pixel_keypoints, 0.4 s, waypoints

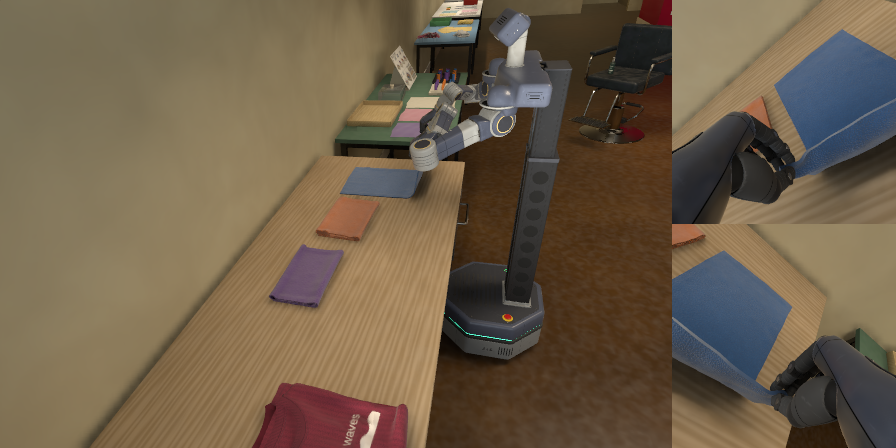R 448 -421 2057, 15 84 52, -94 -4 33, 0, tips 15 40 124, 22 52 126, 4 52 125, -12 47 122, -28 49 109. L 368 -281 1849, 15 84 52, 94 4 -33, 0, tips 15 -43 122, 21 -58 125, 4 -57 125, -12 -53 122, -28 -55 109. Base. Camera 1801, -9 -84 -54

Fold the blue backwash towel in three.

R585342512590377510586378510t502519492i498487495m501495497r500501500l500500500 L576374514581411511577412512t502487494i499510497m500504498r500500500l500500500 B500500500
